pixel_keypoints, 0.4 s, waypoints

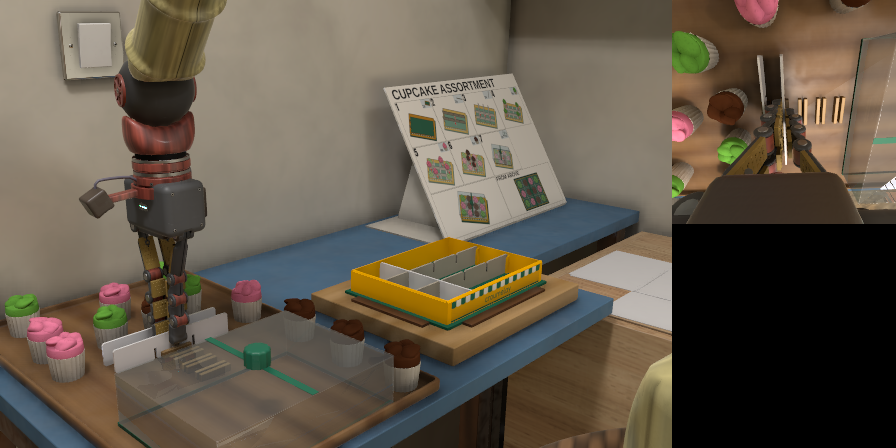R -192 121 864, 1 96 27, 70 18 -69, 2. Camera 393, 0 -96 -28

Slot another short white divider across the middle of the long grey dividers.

R338452493340598492349604496
